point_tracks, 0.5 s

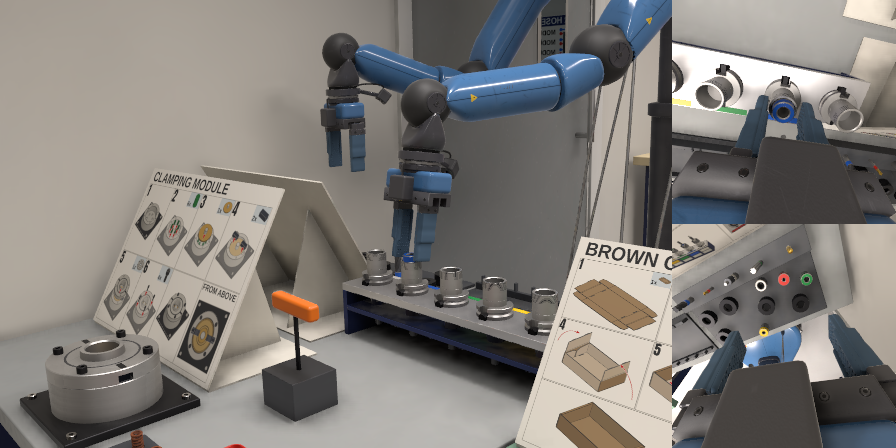R 21 -126 1498, 5 98 21, -43 -17 89, 94. L 115 42 1108, -9 99 9, -64 -13 76, 35. Base. Camera 427, -5 -98 -21
0: (342.4, 103.3, 1.473)
1: (357.8, 164.7, 1.447)
2: (333.5, 159.7, 1.548)
10: (418.1, 171.8, 1.097)
11: (397.8, 247.6, 1.129)
12: (423.4, 253.1, 1.087)
base: (0.000, 0.000, 0.000)

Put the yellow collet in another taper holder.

0: (342.6, 103.2, 1.473)
1: (357.9, 164.6, 1.447)
2: (333.6, 159.6, 1.548)
10: (414.7, 149.1, 1.127)
11: (398.1, 223.7, 1.162)
12: (418.9, 228.0, 1.116)
